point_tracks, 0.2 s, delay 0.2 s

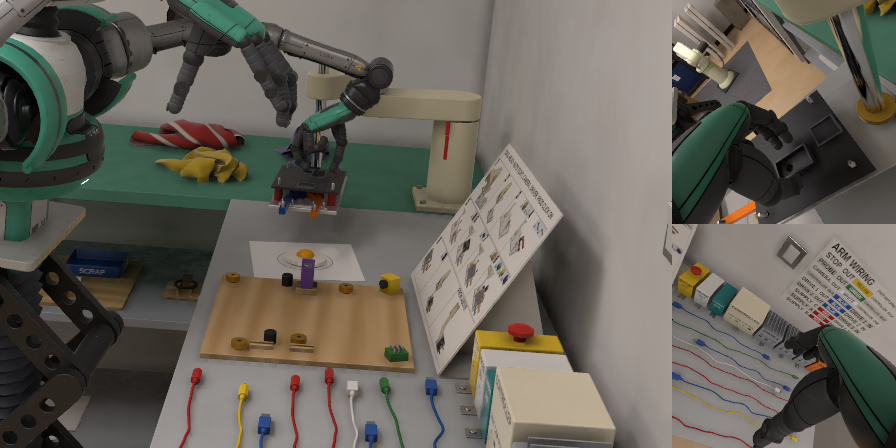R -113 -124 1195, -7 95 31, 100 9 -4, 96, tips 15 -12 123, 21 106 124, 4 106 125, -13 107 122, -28 104 102. L -32 -117 2209, -8 95 30, 99 11 -9, 38, tips 15 -20 124, 24 -73 125, 6 -74 125, -10 -40 63, -21 -40 58. Base. Camera 713, 8 -95 -31
0: (234.0, -7.3, 1.158)
1: (175.0, 101.8, 1.197)
2: (282.8, 111.3, 1.193)
3: (0.015, -0.012, 0.123)
4: (0.021, 0.106, 0.124)
5: (0.004, 0.106, 0.125)
6: (-0.013, 0.107, 0.122)
7: (-0.028, 0.104, 0.102)
10: (323.2, 103.7, 2.173)
11: (333.4, 165.0, 2.206)
12: (304.0, 161.9, 2.212)
13: (0.015, -0.020, 0.124)
14: (0.024, -0.073, 0.125)
15: (0.006, -0.074, 0.125)
16: (-0.010, -0.040, 0.063)
17: (-0.021, -0.040, 0.058)
base: (0.000, 0.000, 0.000)

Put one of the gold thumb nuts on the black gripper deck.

0: (233.5, -7.3, 1.158)
1: (174.6, 101.9, 1.197)
2: (282.4, 111.2, 1.192)
10: (326.3, 88.1, 2.142)
11: (336.8, 150.8, 2.173)
12: (306.8, 147.2, 2.182)
13: (0.014, -0.020, 0.124)
14: (0.024, -0.074, 0.125)
15: (0.006, -0.075, 0.125)
16: (-0.010, -0.040, 0.065)
17: (-0.021, -0.040, 0.059)
